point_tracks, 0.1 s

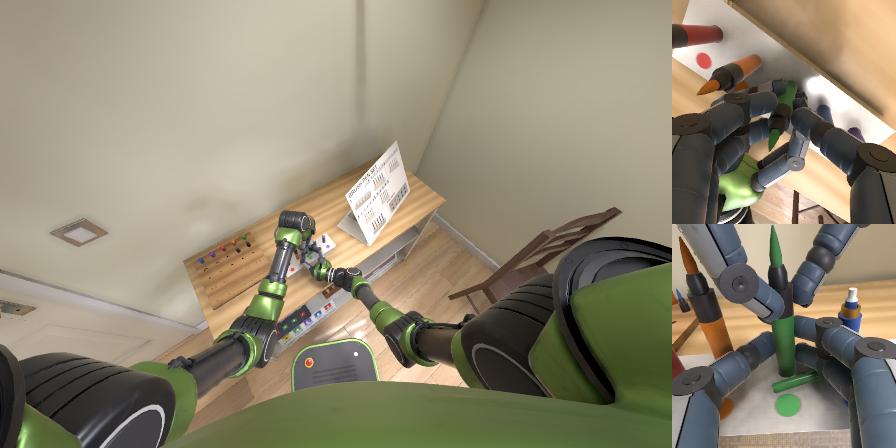R -126 113 966, -59 -62 52, 81 -50 32, 7, tips 0 -12 145, 12 12 145, -12 13 146. L -126 86 933, -8 63 77, 41 -69 60, 11, tips 0 14 145, 12 -14 146, -12 -14 147. Base. Camera 939, 0 -54 -84
0: (321.3, 269.6, 0.904)
1: (303.1, 251.0, 0.961)
2: (308.4, 247.6, 0.970)
3: (0.000, -0.012, 0.145)
4: (0.012, 0.012, 0.145)
5: (-0.012, 0.013, 0.146)
10: (304.1, 225.8, 0.840)
11: (306.6, 240.8, 0.942)
12: (302.9, 246.3, 0.923)
13: (0.000, 0.014, 0.145)
14: (0.012, -0.014, 0.146)
15: (-0.012, -0.014, 0.147)
base: (0.000, 0.000, 0.000)

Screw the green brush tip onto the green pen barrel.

0: (321.6, 270.0, 0.903)
1: (304.0, 250.9, 0.962)
2: (308.0, 248.4, 0.969)
3: (0.000, 0.011, 0.132)
4: (0.012, -0.005, 0.138)
5: (-0.012, -0.007, 0.137)
10: (304.1, 225.5, 0.840)
11: (306.2, 241.0, 0.941)
12: (303.5, 245.6, 0.926)
13: (0.000, 0.011, 0.146)
14: (0.012, -0.010, 0.147)
15: (-0.012, -0.013, 0.146)
